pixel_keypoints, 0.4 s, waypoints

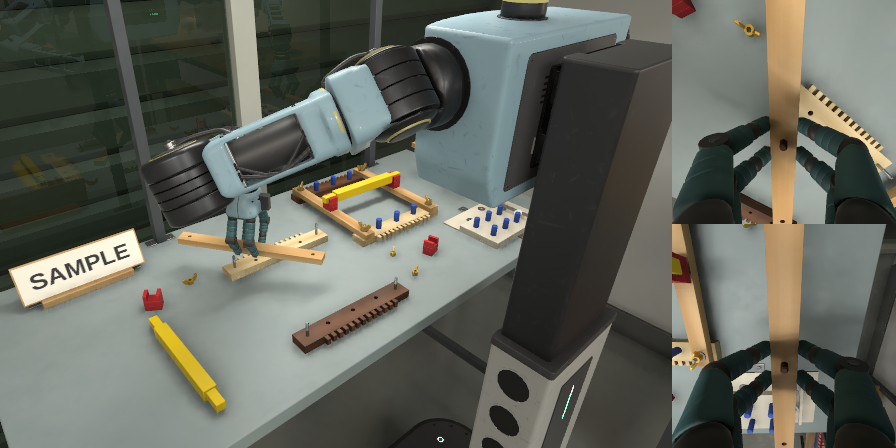R 336 -180 1366, 0 86 51, 76 -33 56, 21, tips 19 -18 130, 19 19 130, -19 19 130, -19 -18 130. L -178 44 1026, -1 86 51, 22 -50 84, 21, tips 18 18 130, 19 -19 130, -19 -19 130, -19 18 130. Base. Camera 641, 1 -86 -50

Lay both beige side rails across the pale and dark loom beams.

R595359425587428430593423425t500526487i500460474m500460474r500539475 L424493428433570422422578441t500473486i500542473m500542473r500459473 B500499500
